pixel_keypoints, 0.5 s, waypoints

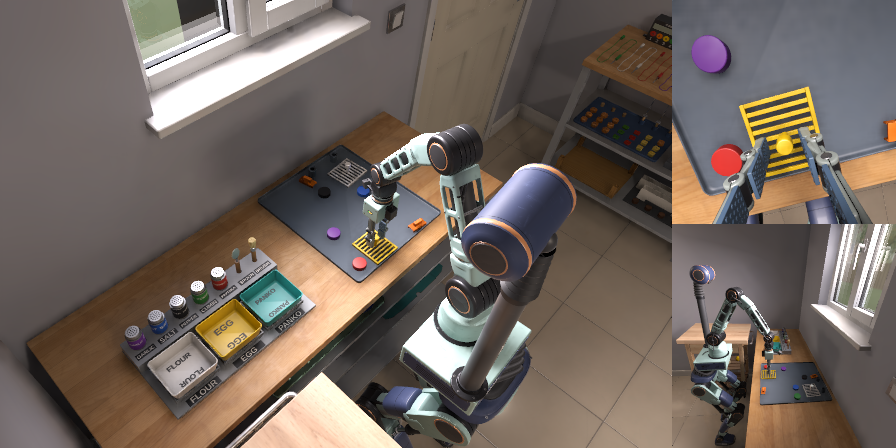R 126 40 1697, -4 65 76, 71 -52 48, 40. Base. Camera 1364, 4 -65 -76

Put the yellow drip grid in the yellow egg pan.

R543480500536520506541515494 B500500500
